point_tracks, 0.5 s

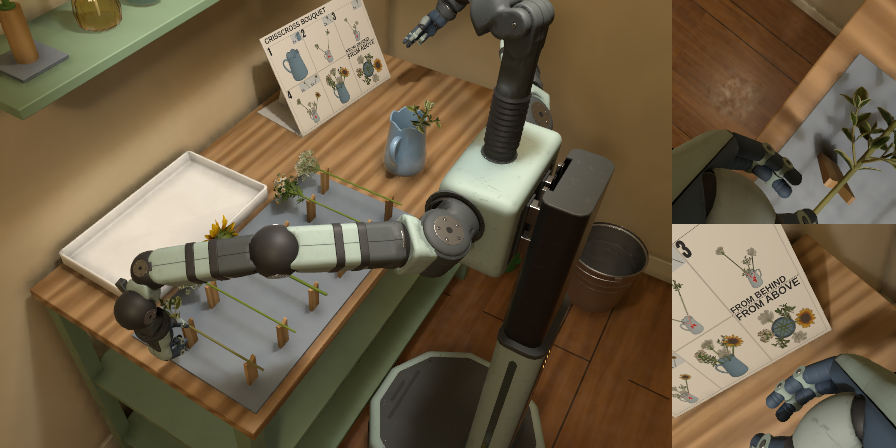R 209 -523 1866, -70 70 -12, -15 2 99, 20, tips 12 23 105, 20 56 105, 5 55 106, -9 34 56. L -307 218 1305, 45 -8 89, 32 -92 -24, 20, tips 13 -23 104, 20 -55 105, 5 -55 105, -8 -34 55. Base. Camera 1184, 0 -70 -71
0: (437.0, 11.8, 1.880)
1: (410.2, 37.7, 1.846)
2: (406.5, 41.8, 1.885)
3: (0.012, 0.023, 0.105)
4: (0.020, 0.056, 0.105)
5: (0.005, 0.055, 0.106)
6: (-0.009, 0.034, 0.056)
10: (138.5, 346.7, 1.198)
11: (183.9, 323.1, 1.300)
12: (178.8, 340.5, 1.310)
13: (0.013, -0.023, 0.104)
14: (0.020, -0.055, 0.105)
15: (0.005, -0.055, 0.105)
16: (-0.008, -0.034, 0.055)
base: (0.000, 0.000, 0.000)

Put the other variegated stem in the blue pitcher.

0: (436.9, 11.8, 1.880)
1: (410.1, 37.6, 1.846)
2: (406.4, 41.8, 1.886)
3: (0.013, 0.023, 0.104)
5: (0.005, 0.056, 0.106)
6: (-0.009, 0.034, 0.055)
10: (151.1, 344.4, 1.229)
11: (194.5, 321.4, 1.331)
12: (189.4, 338.5, 1.340)
